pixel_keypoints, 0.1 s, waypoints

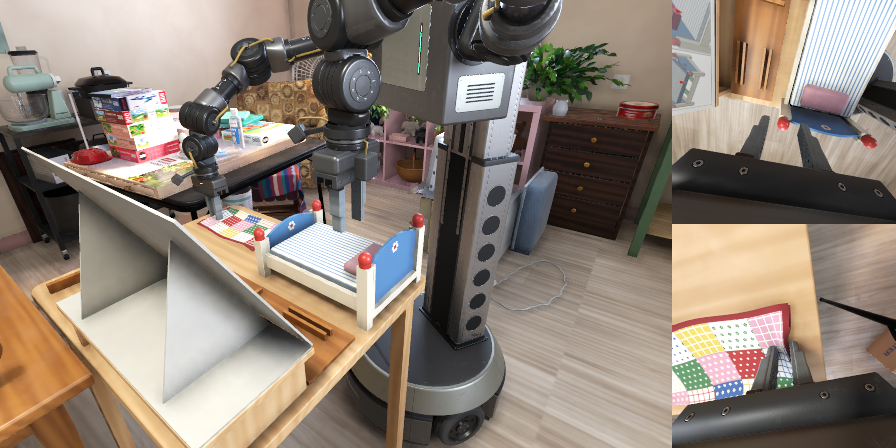R -361 -28 1127, 8 90 42, -77 -21 60, 18. L 21 -9 612, 3 89 46, 63 -37 68, 40. Base. Camera 491, -3 -89 -46

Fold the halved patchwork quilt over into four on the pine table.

R374430497384488501381486492 L510384498522480499500501499 B500500500
